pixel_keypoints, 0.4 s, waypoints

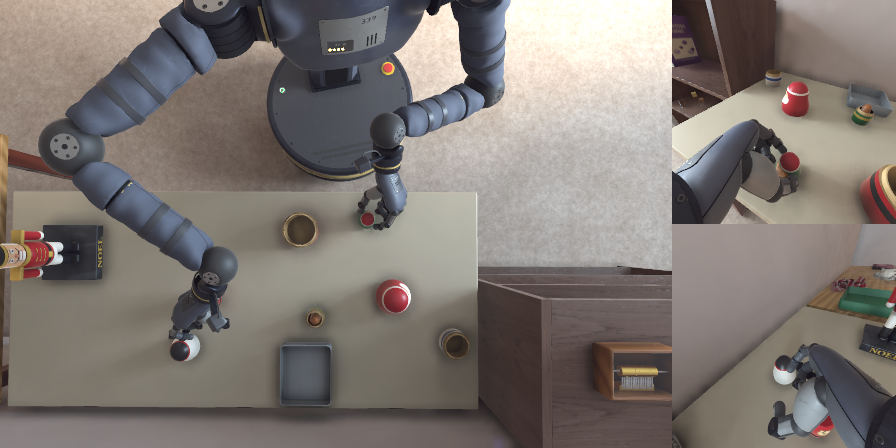R -281 239 972, 18 62 76, -96 28 0, 29, tips 16 17 107, 16 77 108, 6 43 74, -10 41 66, -21 39 60. L 79 -15 1055, -47 48 74, -69 -72 3, 21, tips 15 -22 124, 15 -73 125, 6 -43 74, -10 -40 66, -21 -39 60. Base. Camera 1088, -1 -3 -100

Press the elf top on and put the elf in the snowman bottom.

R346623500t500500501i500500500m500500500r500500499l500500500 L561448500529484500535494500t501488498i501511498m500500497r500500497l501500497 B500500500
